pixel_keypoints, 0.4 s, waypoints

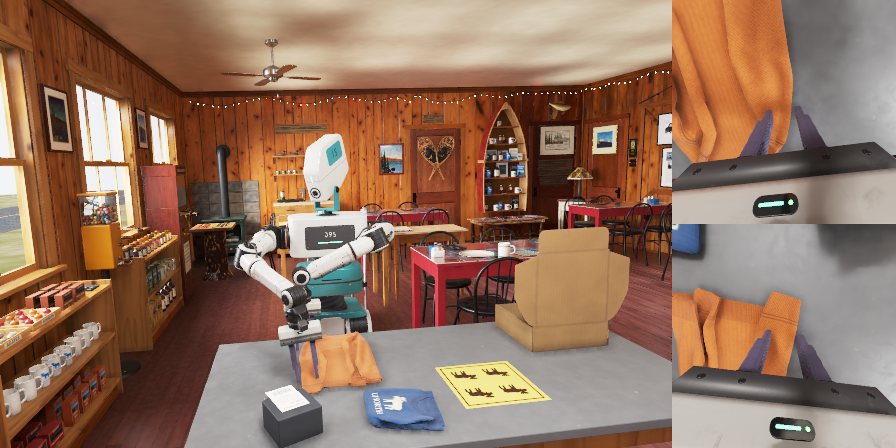R -90 473 1378, 14 98 15, -98 16 -11, 47. L -114 441 1600, 4 99 13, -99 6 -12, 42. Base. Camera 672, -4 -99 -13

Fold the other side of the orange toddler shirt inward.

R465673501481723501460730501 L466635501459684501476681501
